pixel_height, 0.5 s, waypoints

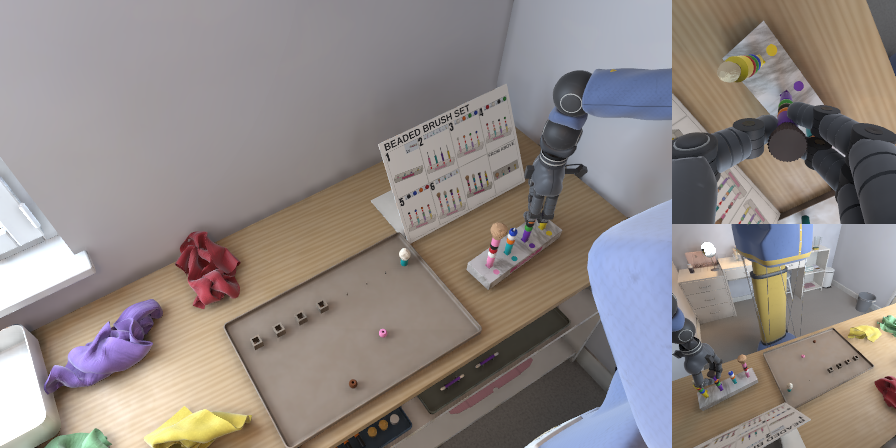R 428 1101 880, -1 100 0, -9 0 -100, 4, tips 0 -16 176, 15 12 177, -15 10 177. Base. Camera 1258, -5 79 61, 100 6 0

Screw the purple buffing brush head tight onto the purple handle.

R534209158499561501496t500529484i500478489m500480490 B500500500
